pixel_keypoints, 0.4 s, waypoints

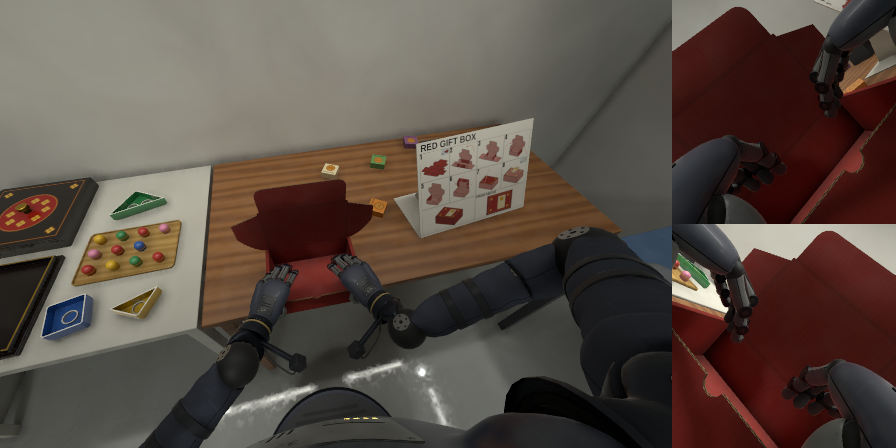R 16 149 680, -27 16 95, -53 -85 -1, 84, tips 15 -3 124, 21 96 125, 4 96 125, -13 97 122, -28 97 106. L -121 171 663, 7 11 99, -24 97 -9, 84, tips 15 3 124, 21 -97 125, 3 -97 125, -13 -97 122, -27 -95 107. Base. Head -9 52. Camera 1486, 0 -62 -78

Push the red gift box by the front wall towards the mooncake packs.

R517563544512586537492542535t500500500i500500500m500500500r500500500 L438588540446608534455553533t500499500i500501500m500500500r500500500l500498499 B500500500 E501500
